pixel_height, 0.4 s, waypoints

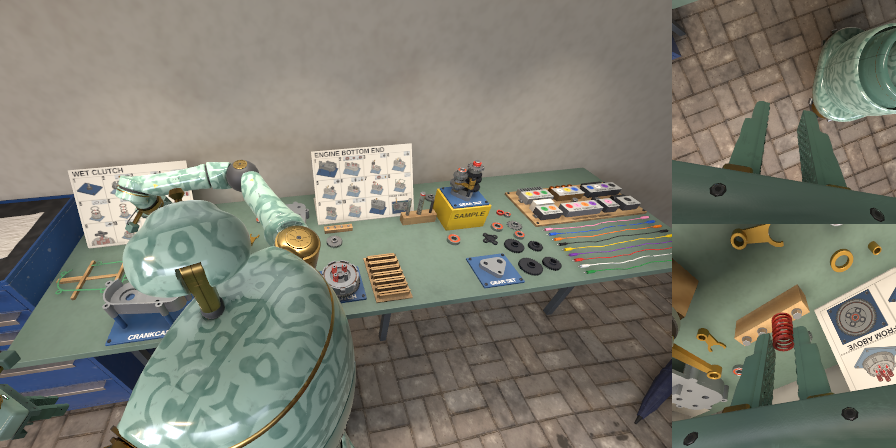R -541 678 759, 6 94 34, -98 -1 20, 17. L -583 693 221, 16 91 37, 91 0 -41, 25. Base. Camera 865, 0 67 75, 100 1 0

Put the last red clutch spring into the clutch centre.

R182252186499504499483 L054405172 B500500500
